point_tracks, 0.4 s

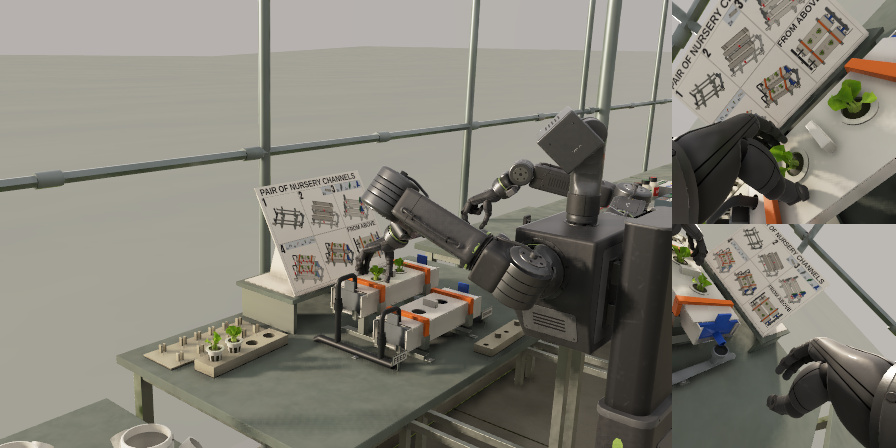R 404 1 2063, -15 95 28, -92 -24 32, 27, tips 12 19 104, 20 59 106, 6 60 106, -8 34 56, -18 33 50. L 103 130 1836, -13 96 23, 74 25 -62, 58, tips 13 -3 105, 18 -74 105, 3 -74 105, -10 -74 102, -23 -74 92. Base. Camera 1545, 2 -97 -24
0: (482.3, 183.5, 2.029)
1: (481.7, 225.2, 2.055)
2: (465.8, 221.3, 2.070)
3: (0.012, 0.019, 0.104)
4: (0.020, 0.059, 0.106)
5: (0.006, 0.060, 0.106)
6: (-0.008, 0.034, 0.056)
7: (-0.018, 0.033, 0.050)
10: (381.8, 228.7, 1.809)
11: (386.8, 277.8, 1.812)
12: (363.3, 268.9, 1.861)
13: (0.013, -0.003, 0.105)
14: (0.018, -0.074, 0.105)
15: (0.003, -0.074, 0.105)
16: (-0.010, -0.074, 0.102)
17: (-0.023, -0.074, 0.092)
base: (0.000, 0.000, 0.000)

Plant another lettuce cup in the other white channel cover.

0: (482.3, 183.5, 2.029)
1: (481.7, 225.2, 2.055)
2: (465.7, 221.3, 2.071)
3: (0.012, 0.020, 0.104)
5: (0.006, 0.059, 0.106)
6: (-0.008, 0.034, 0.055)
10: (375.9, 206.9, 1.783)
11: (380.9, 256.7, 1.786)
12: (357.4, 248.3, 1.835)
13: (0.013, -0.005, 0.105)
14: (0.018, -0.075, 0.105)
16: (-0.010, -0.075, 0.102)
17: (-0.023, -0.076, 0.091)
